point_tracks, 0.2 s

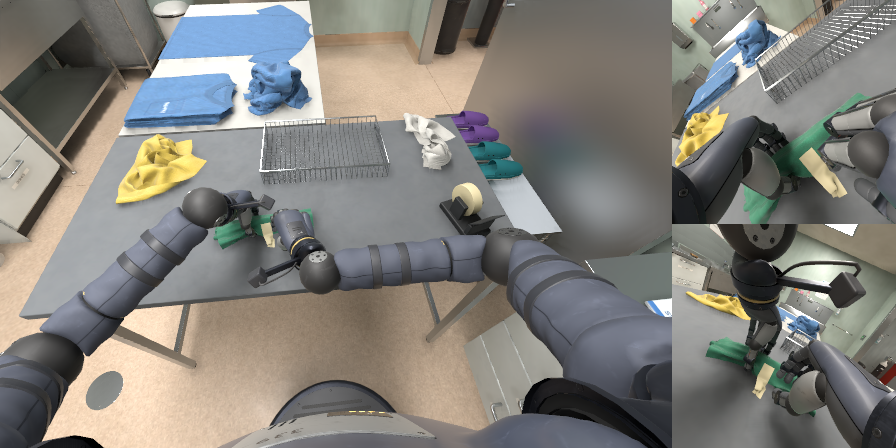R -134 24 667, -35 20 92, -25 -96 11, 15, tips 15 31 124, 21 61 125, 4 61 125, -13 62 122, -27 64 110. L -211 -3 718, 7 57 82, 10 81 -58, 42, tips 15 -16 125, 21 -73 125, 4 -71 125, -13 -69 123, -28 -68 109. Base. Head -6 54. Camera 1438, 0 -58 -81
0: (288.1, 222.9, 0.558)
1: (279.7, 240.3, 0.665)
2: (276.2, 225.8, 0.669)
3: (0.015, 0.031, 0.124)
4: (0.021, 0.061, 0.125)
5: (0.004, 0.061, 0.125)
6: (-0.013, 0.062, 0.122)
7: (-0.027, 0.064, 0.110)
10: (234.6, 190.3, 0.620)
11: (250.7, 232.0, 0.700)
12: (252.4, 212.4, 0.736)
13: (0.015, -0.016, 0.125)
14: (0.021, -0.073, 0.125)
15: (0.004, -0.071, 0.125)
16: (-0.013, -0.069, 0.123)
17: (-0.028, -0.068, 0.109)
base: (0.000, 0.000, 0.000)
head: (-0.102, 0.948)

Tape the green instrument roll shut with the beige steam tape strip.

0: (293.9, 218.8, 0.555)
1: (285.5, 237.5, 0.663)
2: (282.5, 223.9, 0.668)
3: (0.015, 0.033, 0.124)
10: (234.6, 190.4, 0.620)
11: (251.0, 229.6, 0.705)
12: (252.3, 214.6, 0.732)
13: (0.015, -0.024, 0.124)
14: (0.021, -0.069, 0.125)
15: (0.004, -0.070, 0.125)
16: (-0.013, -0.067, 0.122)
17: (-0.027, -0.068, 0.109)
head: (-0.105, 0.947)
